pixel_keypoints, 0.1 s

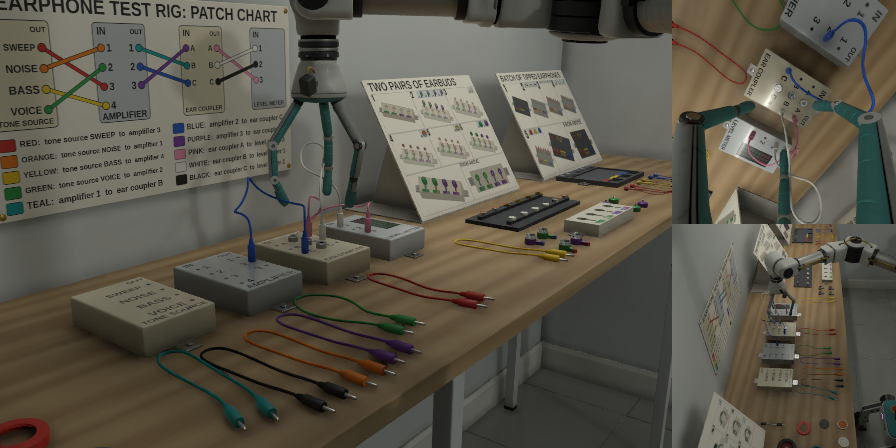R -24 -44 1041, 1 97 24, -77 -15 62, 100, tips 0 -56 199, 49 28 200, -48 28 199. Base. Camera 318, 0 -97 -25

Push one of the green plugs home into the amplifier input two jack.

R483332498515456496454442499t500500500i500500500m500500500 B500500500
